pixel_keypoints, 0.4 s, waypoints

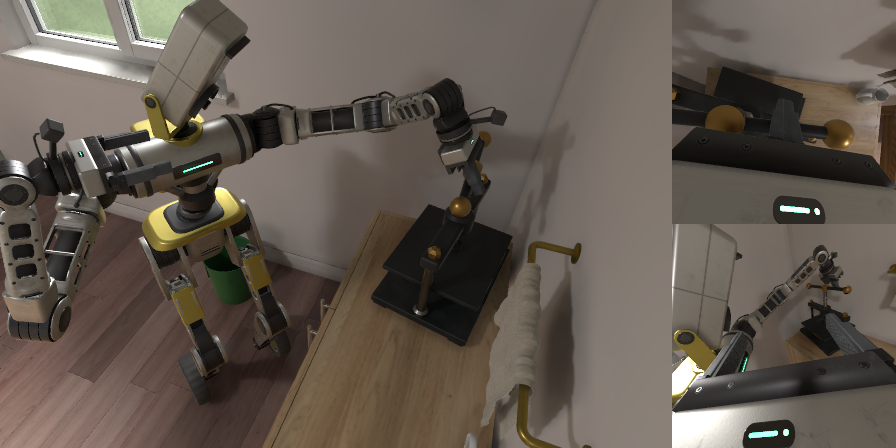R -319 -126 746, 82 -33 48, 57 56 -60, 110. L 301 -75 909, 46 80 38, -45 59 -68, 0. Camera 1731, 1 -74 -68

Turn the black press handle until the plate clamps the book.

R241418500 L574357555596430548599424547
